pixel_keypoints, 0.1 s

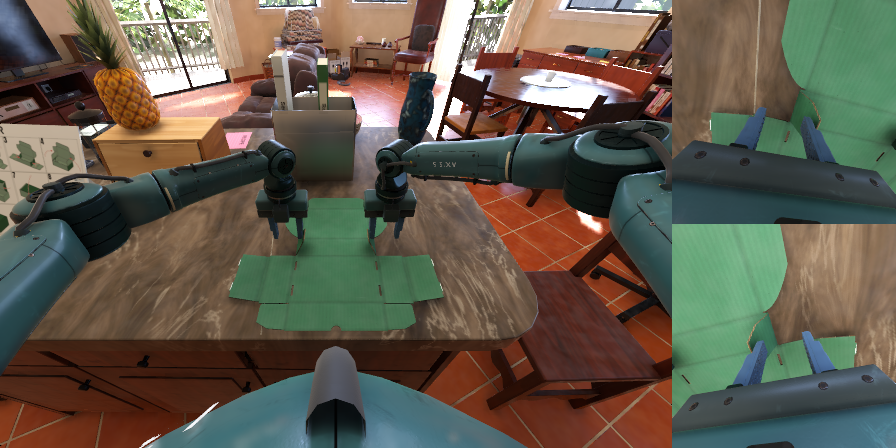R 123 23 636, 3 73 68, 100 -2 -2, 50. L -122 23 638, -2 73 69, 100 0 3, 50. Base. Head 0 43. Camera 511, 0 -73 -68

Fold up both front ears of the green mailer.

R563453495542510496570510496 L435453494456510495429510495 E501500
